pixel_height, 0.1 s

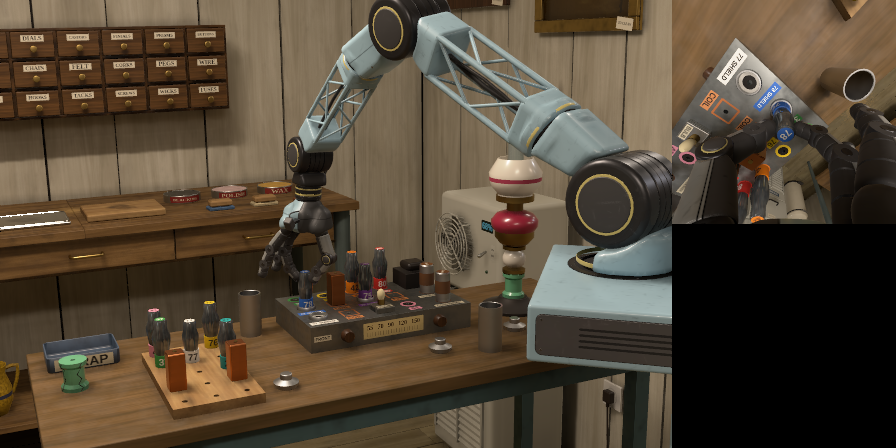R -84 525 1904, -7 100 3, -89 -8 46, 21, tips 0 -22 174, 30 95 176, 0 22 177, -30 95 176. Base. Camera 669, -1 21 98, 100 3 0

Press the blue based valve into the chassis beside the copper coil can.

R304272145500500500485t500539478i500500500m500442459r500501499 B500500500
